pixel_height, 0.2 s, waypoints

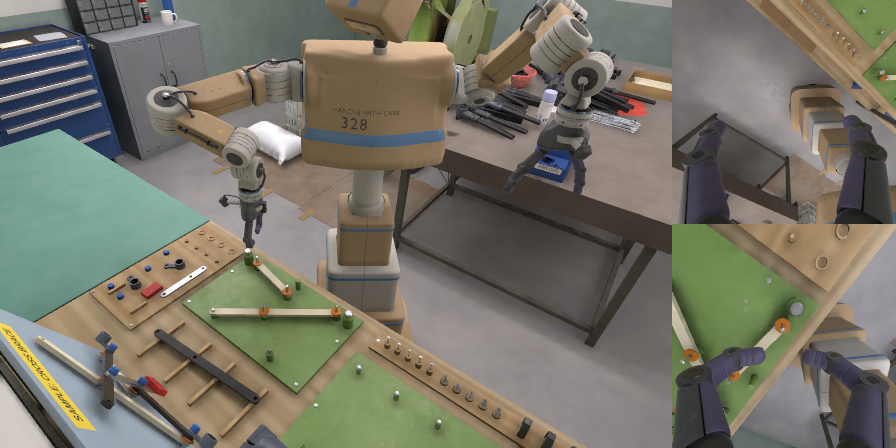R -211 783 931, -1 100 0, 13 0 99, 36, tips 0 -27 130, 0 26 131. L 447 466 739, 0 100 0, -100 0 -3, 126, tips 0 75 146, 0 -74 147. Base. Camera 900, 2 61 79, 100 -3 0

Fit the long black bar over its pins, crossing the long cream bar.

R254238118500500500499t500500500i500500500 L544187434500500500500 B500497504
